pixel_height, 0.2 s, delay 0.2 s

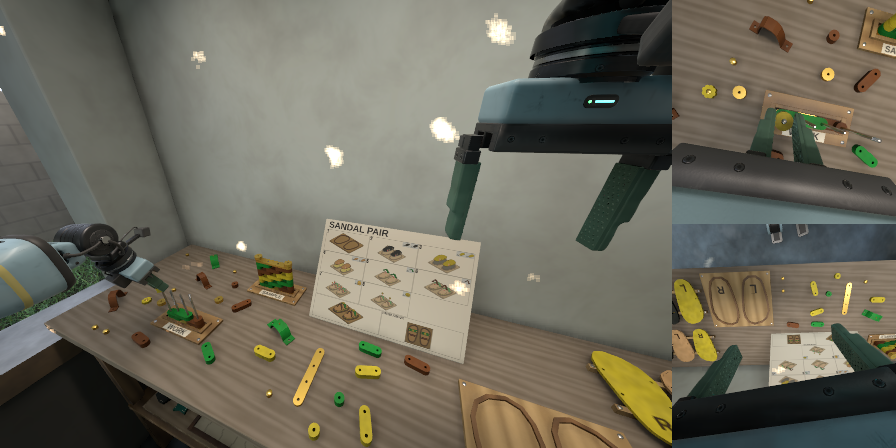R 178 97 191, 0 100 0, -99 0 16, 110. L -493 421 490, 12 91 39, 94 2 -35, 21. Base. Camera 548, 0 43 90, 100 0 0

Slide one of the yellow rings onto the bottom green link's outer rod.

R521229451 L158285123497500498480 B500500500
